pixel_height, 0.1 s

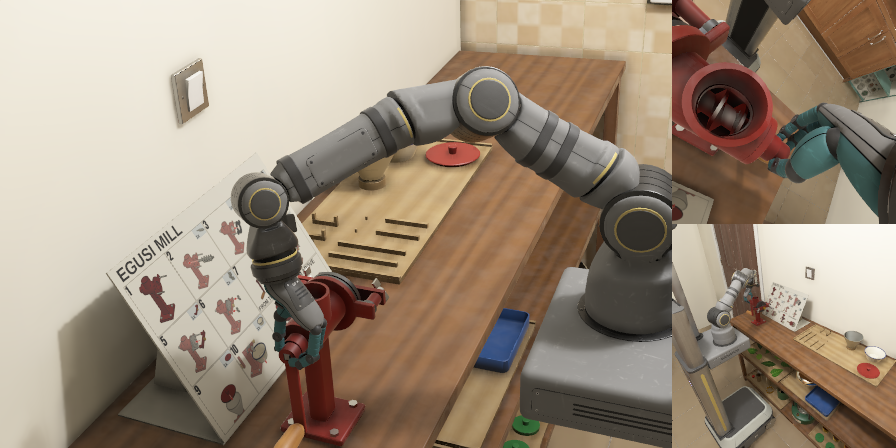R -117 730 1014, -37 92 12, 75 37 -54, 17, tips 9 26 104, 18 57 105, 3 54 104. Base. Camera 909, -4 47 88, 100 8 0

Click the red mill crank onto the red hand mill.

R288350180501500499485t508525490i498480493m501493497 B500500500
